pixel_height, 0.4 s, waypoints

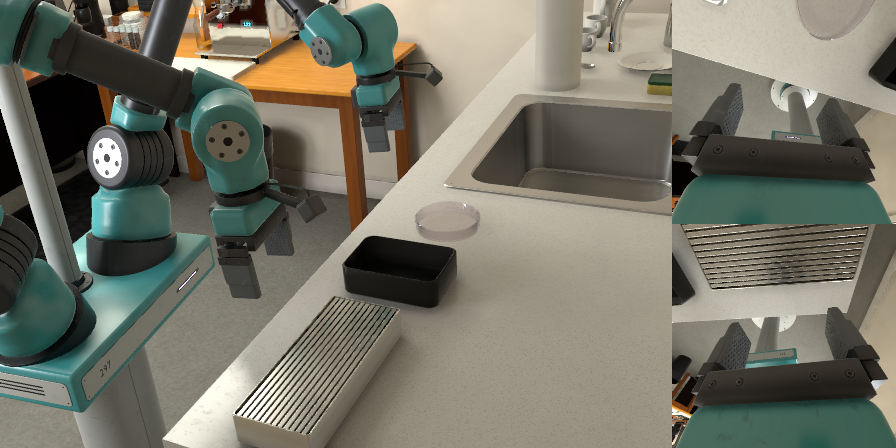R -146 534 895, 9 100 -3, -35 0 -94, 94. L 38 563 1374, 10 99 -4, -33 -1 -95, 93. Camera 715, -5 47 88, 100 10 0

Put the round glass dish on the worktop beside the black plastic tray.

R262266181 L379128161501503503501
